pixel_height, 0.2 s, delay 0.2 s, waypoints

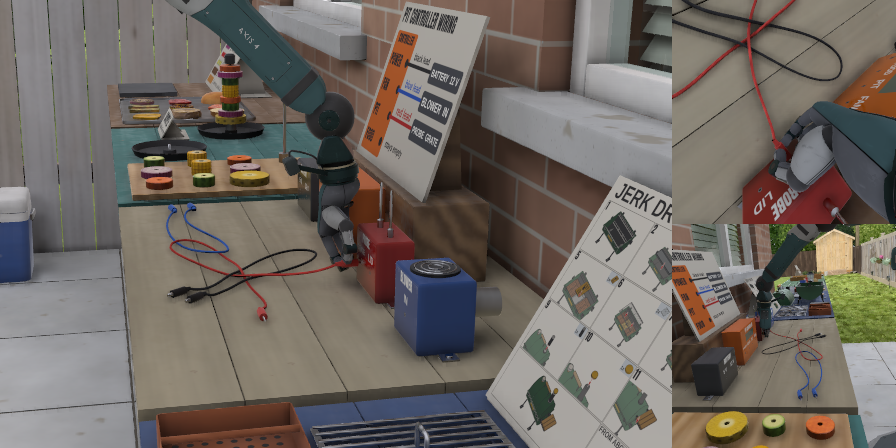R 27 482 1497, 34 75 -56, -20 64 74, 2, tips 19 33 107, 18 55 109, 6 46 62. Base. Camera 514, 0 26 96, 100 -1 0

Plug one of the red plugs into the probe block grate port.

R348268032500500500506t500495499i500503500m500500500 B500500499
